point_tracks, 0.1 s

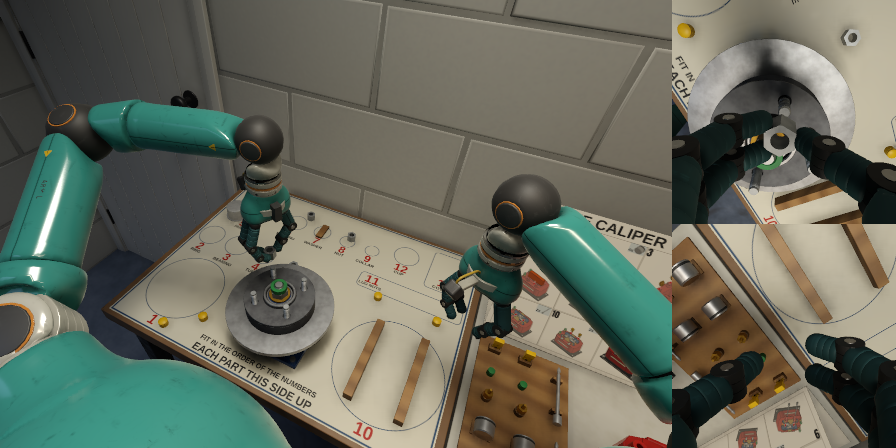R 210 152 590, -5 74 67, -53 -59 61, 28, tips 0 -23 145, 12 22 146, -12 22 146. L -125 47 711, -5 74 67, 79 -39 48, 13, tips 0 15 145, 12 -16 146, -12 -15 146. Base. Camera 710, 5 -74 -67
0: (491.9, 268.5, 0.509)
1: (478.6, 329.7, 0.575)
2: (456.1, 307.3, 0.604)
3: (0.000, -0.023, 0.145)
4: (0.012, 0.022, 0.146)
5: (-0.012, 0.022, 0.146)
10: (264.6, 198.8, 0.630)
11: (277.1, 244.1, 0.719)
12: (262.1, 251.3, 0.703)
13: (0.000, 0.015, 0.145)
14: (0.012, -0.016, 0.146)
15: (-0.012, -0.015, 0.146)
base: (0.000, 0.000, 0.000)

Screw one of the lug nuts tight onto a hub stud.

0: (491.8, 268.6, 0.509)
1: (478.7, 329.9, 0.574)
2: (456.0, 307.3, 0.604)
3: (0.000, -0.022, 0.145)
10: (267.0, 202.8, 0.638)
11: (275.5, 248.6, 0.724)
12: (266.5, 252.9, 0.714)
13: (0.000, 0.007, 0.142)
14: (0.012, -0.009, 0.144)
15: (-0.012, -0.009, 0.144)
